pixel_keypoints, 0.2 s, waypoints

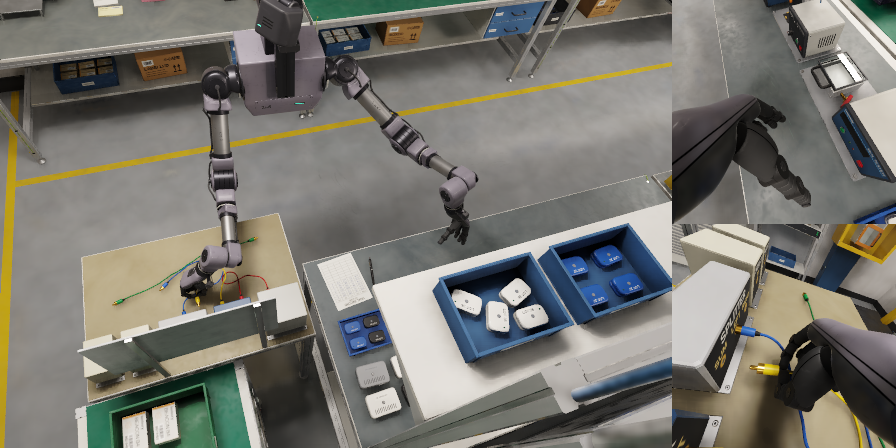R -511 265 1571, 3 72 70, -100 4 0, 0, tips 16 37 108, 21 51 109, 5 45 63, -12 43 55, -28 40 51. L 424 62 1574, -30 85 43, -81 1 -59, 96, tips 15 12 123, 26 -106 124, 5 -106 125, -16 -106 122, -40 -102 103. Base. Camera 1561, 9 -51 -85

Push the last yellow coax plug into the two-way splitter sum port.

R353580495364611495359611495t502516492i499485490m500500500r500500500l500499501 L628482500603524500624523500t500500500i500500500m500500500r500500500l500500500 B500500500
